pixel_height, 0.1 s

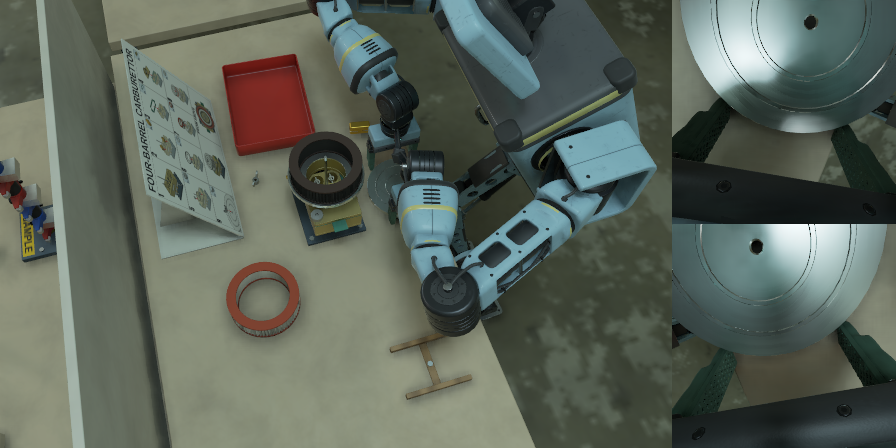R 128 1223 839, 1 100 -4, -96 0 -28, 92. L 172 1223 689, -1 100 5, 96 -1 28, 92. Base. Camera 1236, -1 88 48, 100 1 0

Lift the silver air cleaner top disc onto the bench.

R391163011495499498498 L410209011505501502498 B500500500
